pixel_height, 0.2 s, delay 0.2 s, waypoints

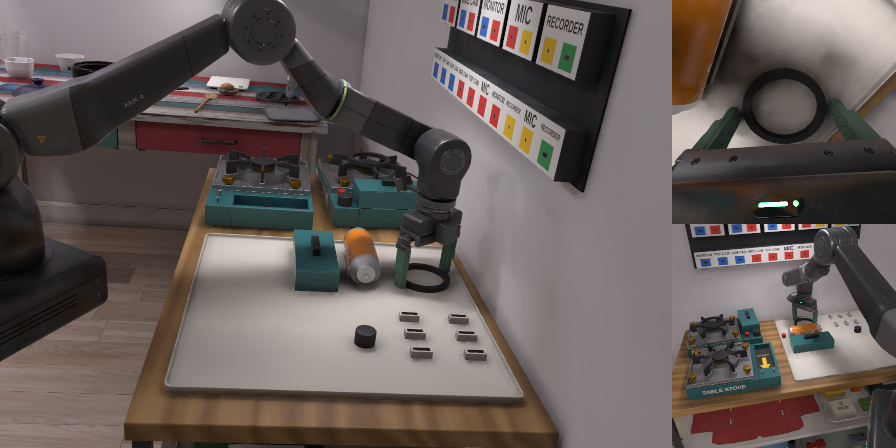R 210 514 1030, 0 100 0, 76 0 65, 110. Base. Camera 532, 4 39 92, 100 -10 0

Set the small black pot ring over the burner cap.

R422272019500500500460
